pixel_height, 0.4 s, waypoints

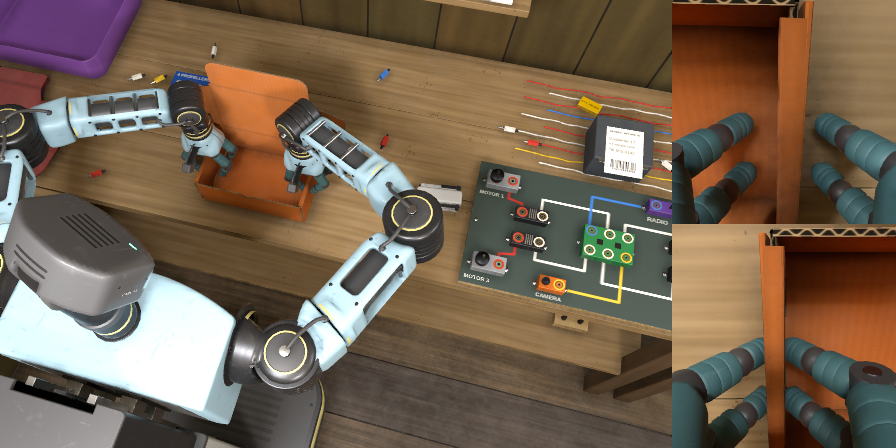R -101 1128 603, 0 100 0, -97 0 26, 3, tips 18 -13 131, 19 6 130, -19 5 130, -19 -14 131. L -318 1147 663, 0 100 0, -97 0 25, 37, tips 19 27 131, 19 -27 131, -19 -27 131, -19 27 131. Base. Camera 1181, -4 91 40, 100 4 0

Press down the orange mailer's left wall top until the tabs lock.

R309179053500501500497t500524488i500467474m500468475r500537476 L211158049500500500501t500500500i500499500m500500500r500500500 B500500500
